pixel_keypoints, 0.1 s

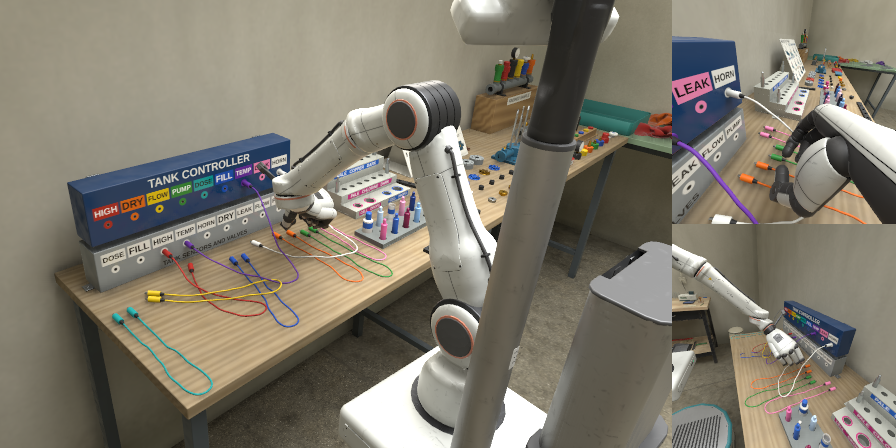R -109 -6 1439, -36 54 76, 69 -40 61, 5, tips 25 48 155, 25 86 157, 9 62 105, -14 57 94, -30 55 85. Base. Camera 746, 6 -88 -46

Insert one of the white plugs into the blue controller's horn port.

R468473516453510517457507514t500500500i500499500m500500500r500500500l501500499 B500500500
